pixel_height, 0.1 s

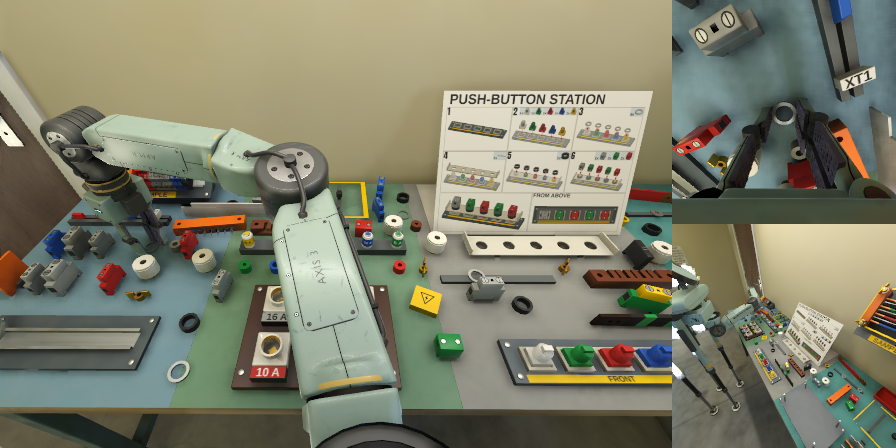R -401 464 434, 0 100 -1, 41 1 91, 30. Base. Camera 483, 0 69 73, 100 0 0

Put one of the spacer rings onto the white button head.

R146239024500500500490 B500500500
